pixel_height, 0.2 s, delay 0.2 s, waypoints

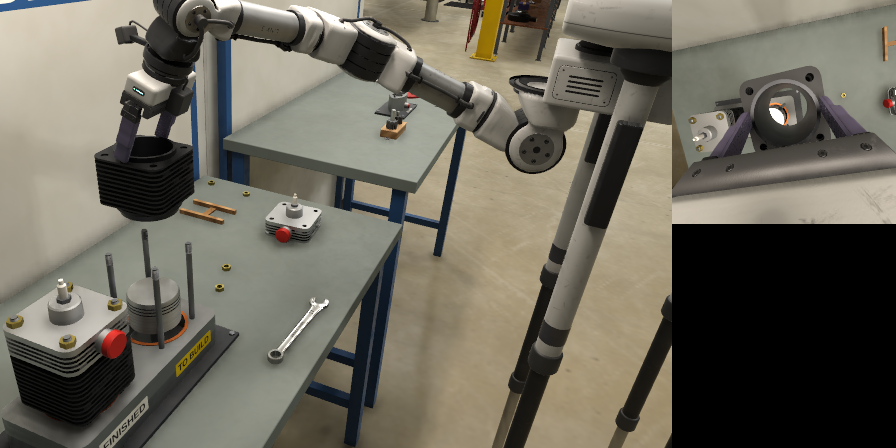R -271 330 828, -36 93 12, 30 -1 95, 94. Base. Camera 695, 4 48 88, 100 -8 0

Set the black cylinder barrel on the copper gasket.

R140168349500507500490 B500500500
